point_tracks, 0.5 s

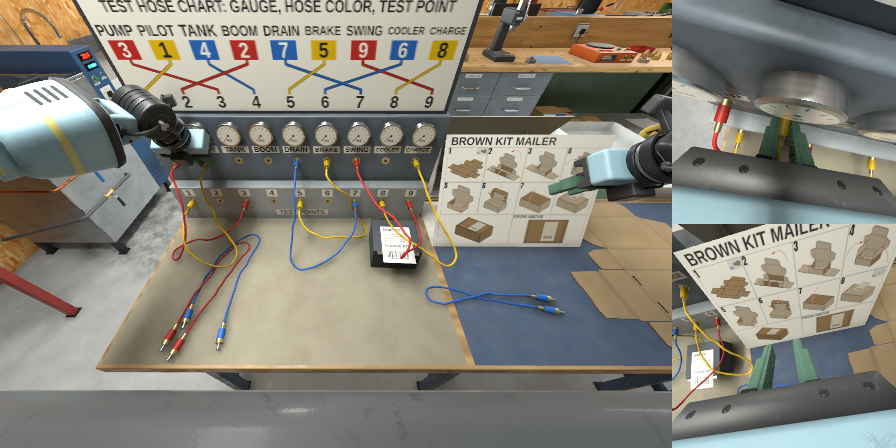R 439 -68 458, 0 14 99, 100 0 0, 27. L -344 -163 635, -2 17 99, 100 0 2, 14. Base. Head 0 47. Camera 551, 0 -68 -73
0: (645.9, 163.0, 0.339)
1: (553.0, 187.4, 0.458)
2: (577.3, 187.4, 0.458)
10: (176.0, 137.7, 0.517)
11: (211.2, 161.3, 0.636)
12: (198.4, 161.2, 0.635)
base: (0.000, 0.000, 0.000)
head: (0.001, 0.819)

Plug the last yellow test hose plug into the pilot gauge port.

0: (645.8, 162.9, 0.340)
1: (552.9, 187.3, 0.459)
2: (577.2, 187.3, 0.459)
10: (176.5, 137.7, 0.517)
11: (214.1, 161.3, 0.636)
12: (196.3, 161.3, 0.635)
head: (0.000, 0.818)
